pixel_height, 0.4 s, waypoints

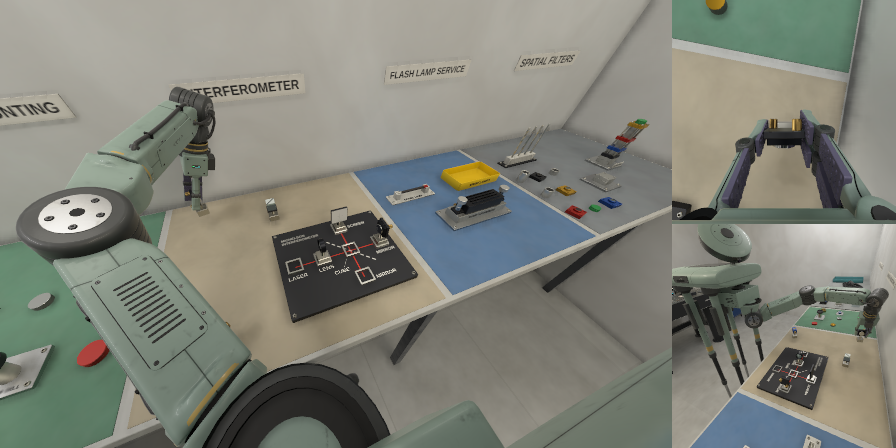R -403 400 503, -31 93 -19, -53 0 85, 39. Base. Camera 493, 0 70 71, 100 0 0

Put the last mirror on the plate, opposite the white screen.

R197184157500473500462 B500500500
